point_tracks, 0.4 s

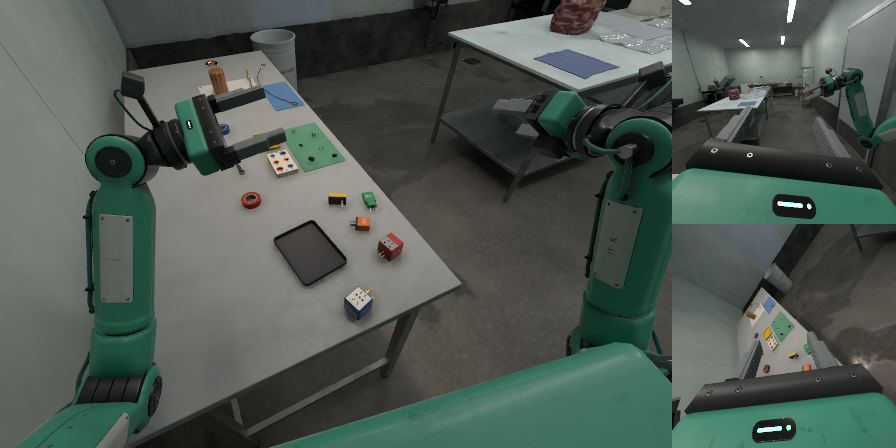R 311 -184 525, -29 -41 86, 81 38 45, 67. L -105 -167 455, 91 -38 16, 41 81 -42, 90. Camera 693, 0 -67 -74
0: (581.5, 127.5, 0.422)
1: (499.2, 104.2, 0.506)
2: (525.8, 130.9, 0.545)
10: (187.0, 139.3, 0.435)
11: (277.6, 138.0, 0.432)
12: (254.8, 90.4, 0.478)

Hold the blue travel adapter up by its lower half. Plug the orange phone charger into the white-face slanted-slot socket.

0: (511.1, 145.6, 0.493)
1: (453.7, 133.7, 0.598)
2: (477.4, 166.1, 0.621)
10: (230.0, 200.8, 0.470)
11: (314.0, 193.0, 0.473)
12: (284.6, 149.4, 0.524)
